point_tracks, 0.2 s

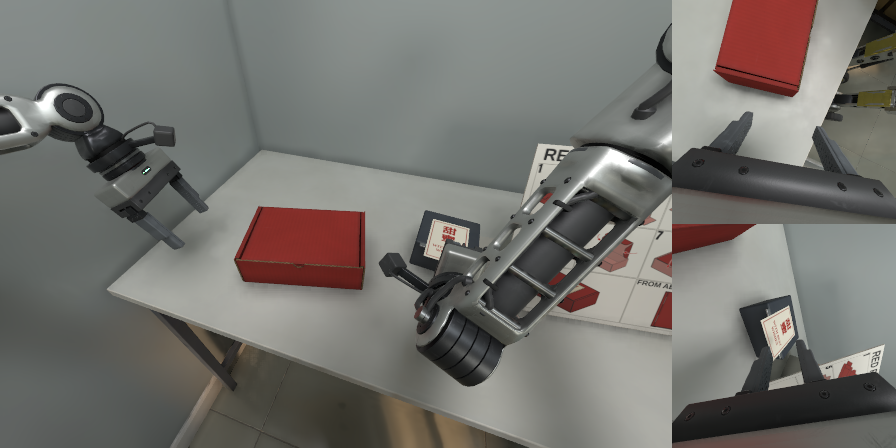R 191 58 441, 36 -26 90, 17 -93 -34, 34. L -264 -1 468, 42 68 60, -7 68 -73, 84. Base. Head 3 43. Camera 466, 0 -73 -69
0: (451.4, 293.0, 0.333)
1: (443.6, 271.0, 0.450)
2: (453.7, 242.9, 0.431)
10: (127.2, 168.4, 0.396)
11: (172.1, 243.9, 0.430)
12: (200.3, 204.2, 0.505)
base: (0.000, 0.000, 0.000)
head: (0.049, 0.758)

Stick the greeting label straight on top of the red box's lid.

0: (445.0, 300.7, 0.359)
1: (439.2, 278.0, 0.476)
2: (448.6, 251.9, 0.458)
10: (127.2, 168.4, 0.396)
11: (172.1, 243.9, 0.430)
12: (200.2, 204.2, 0.505)
